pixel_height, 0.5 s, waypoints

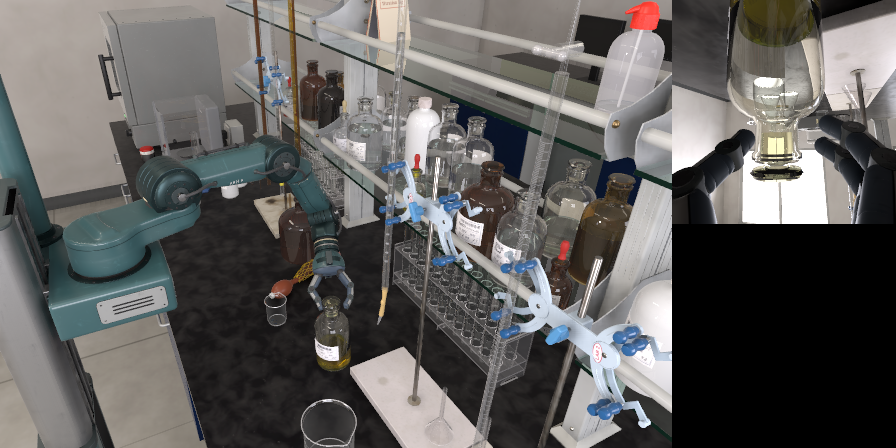R -15 754 925, 11 59 -80, 99 0 14, 45, tips 0 -29 122, 10 32 123, -10 30 123. Camera 917, -1 50 86, 100 1 0

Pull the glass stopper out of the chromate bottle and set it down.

R332294192564524497515t500491501i500505501m500508500
